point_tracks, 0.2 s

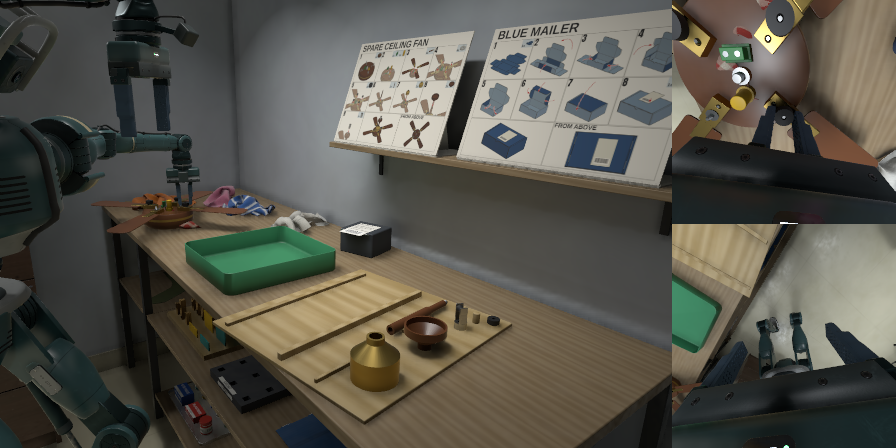R -297 -154 757, -1 96 27, -8 26 -96, 110. L -541 -81 1725, 0 96 26, 95 -8 30, 25. Base. Camera 477, 1 -96 -26
0: (138.4, 44.1, 0.725)
1: (163.5, 122.5, 0.819)
2: (125.7, 128.1, 0.694)
10: (181.6, 167.2, 1.693)
11: (190.8, 200.1, 1.732)
12: (177.8, 200.9, 1.718)
base: (0.000, 0.000, 0.000)

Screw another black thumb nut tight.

0: (138.5, 44.2, 0.725)
1: (163.6, 122.6, 0.819)
2: (125.8, 128.2, 0.694)
10: (181.6, 167.2, 1.693)
11: (187.1, 200.5, 1.725)
12: (181.5, 200.5, 1.724)
